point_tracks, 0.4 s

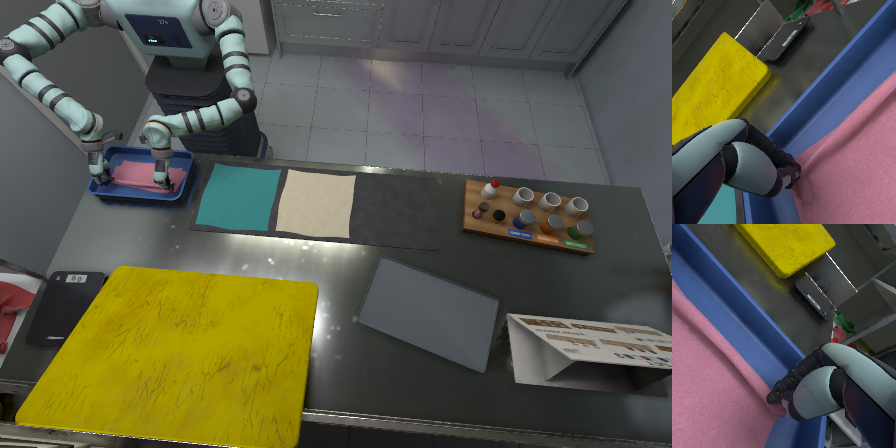R -794 -158 1208, -1 44 90, -9 89 -44, 0, tips 10 44 99, 17 35 102, 3 50 104. L -585 -134 1199, -2 44 90, 9 -89 44, 0, tips 15 -38 102, 18 -42 105, 4 -35 104. Base. Camera 1055, 1 -44 -90
0: (88.4, 157.5, 1.101)
1: (111.0, 176.0, 1.213)
2: (108.9, 180.7, 1.204)
3: (0.010, 0.044, 0.099)
4: (0.017, 0.035, 0.102)
5: (0.003, 0.050, 0.104)
10: (152.2, 164.3, 1.091)
11: (168.9, 182.4, 1.203)
12: (167.2, 187.2, 1.195)
13: (0.015, -0.038, 0.102)
14: (0.018, -0.042, 0.105)
15: (0.004, -0.035, 0.104)
base: (0.000, 0.000, 0.000)

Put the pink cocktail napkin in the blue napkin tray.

0: (89.2, 157.6, 1.104)
1: (111.7, 175.9, 1.216)
2: (109.5, 180.6, 1.208)
3: (0.016, 0.062, 0.089)
4: (0.015, 0.022, 0.094)
5: (0.004, 0.042, 0.100)
10: (152.7, 164.7, 1.095)
11: (169.4, 182.7, 1.206)
12: (167.6, 187.5, 1.198)
13: (0.017, -0.064, 0.087)
14: (0.015, -0.018, 0.091)
15: (0.005, -0.027, 0.098)
